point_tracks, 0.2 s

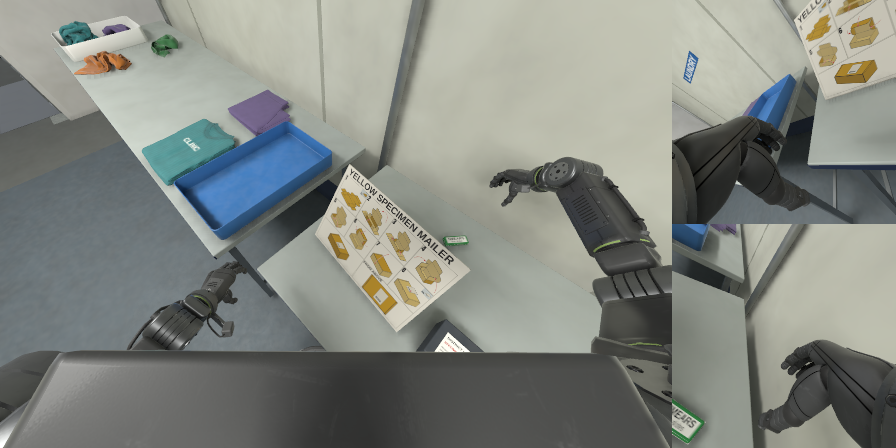R 501 -93 706, 0 54 84, -7 -84 54, 61, tips 13 3 105, 17 76 105, 3 76 105, -11 77 102, -23 78 91. L -260 163 611, 3 35 94, -14 93 -34, 62, tips 13 -2 104, 18 -76 105, 3 -77 105, -10 -77 102, -23 -79 90. Base. Head 0 57. Camera 1527, 0 -54 -84
0: (525.5, 163.0, 0.605)
1: (504.4, 203.1, 0.684)
2: (492.5, 182.8, 0.727)
3: (0.013, 0.003, 0.105)
4: (0.017, 0.076, 0.105)
5: (0.003, 0.076, 0.105)
6: (-0.011, 0.077, 0.102)
7: (-0.023, 0.078, 0.091)
10: (213.8, 278.6, 0.499)
11: (232.9, 300.4, 0.597)
12: (241.7, 268.9, 0.625)
13: (0.013, -0.002, 0.104)
14: (0.018, -0.076, 0.105)
15: (0.003, -0.077, 0.105)
16: (-0.010, -0.077, 0.102)
17: (-0.023, -0.079, 0.090)
base: (0.000, 0.000, 0.000)
head: (0.005, 1.003)

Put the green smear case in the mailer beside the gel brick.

0: (522.1, 166.5, 0.608)
1: (501.4, 205.9, 0.688)
2: (489.7, 185.5, 0.731)
3: (0.012, 0.003, 0.105)
4: (0.017, 0.075, 0.105)
10: (213.8, 278.4, 0.499)
11: (232.8, 300.3, 0.597)
12: (241.7, 268.7, 0.626)
14: (0.018, -0.077, 0.105)
15: (0.003, -0.076, 0.105)
16: (-0.010, -0.078, 0.101)
17: (-0.024, -0.079, 0.090)
